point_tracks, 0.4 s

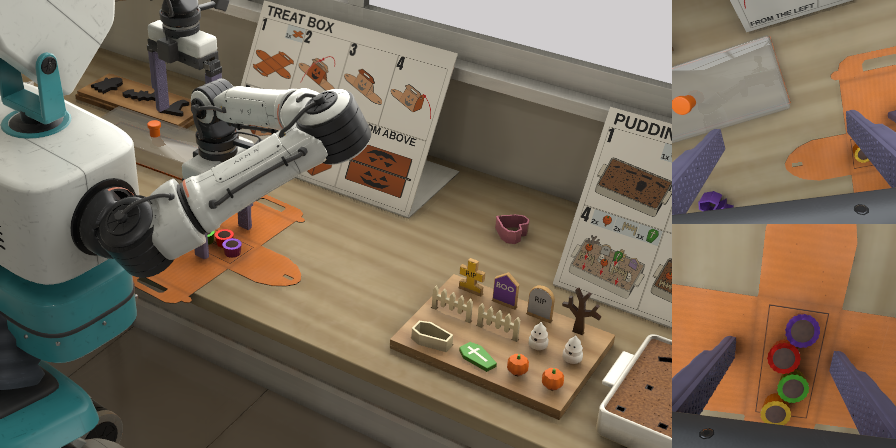R -193 20 1924, 0 83 56, -61 44 -66, 99. L -266 -196 2017, 0 83 56, 76 37 -54, 128. Base. Camera 1111, 0 -83 -56
0: (218.8, 174.9, 1.857)
1: (245.5, 219.3, 1.964)
2: (198.8, 250.5, 1.885)
10: (182.5, 53.3, 1.950)
11: (216.2, 127.4, 1.977)
12: (159.8, 101.6, 2.057)
base: (0.000, 0.000, 0.000)

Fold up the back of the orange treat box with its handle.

0: (219.0, 162.3, 1.842)
1: (245.9, 207.7, 1.949)
2: (198.9, 238.7, 1.870)
10: (193.2, 56.2, 1.952)
11: (229.5, 128.6, 1.984)
12: (164.1, 107.4, 2.048)
